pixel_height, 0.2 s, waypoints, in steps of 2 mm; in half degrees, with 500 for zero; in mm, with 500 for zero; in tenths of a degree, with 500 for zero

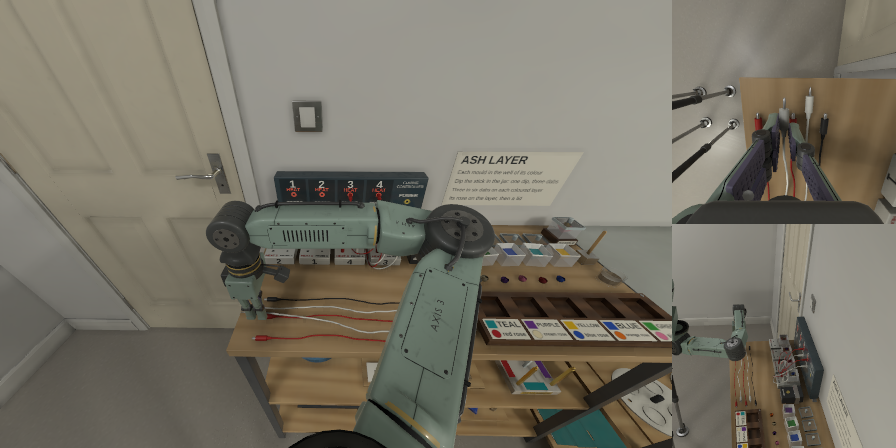R -185 485 324, -4 100 1, 1 -1 100, 11. Base. Camera 1344, 0 59 81, 100 0 0

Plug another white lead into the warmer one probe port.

R268287449500493500489 B500500500
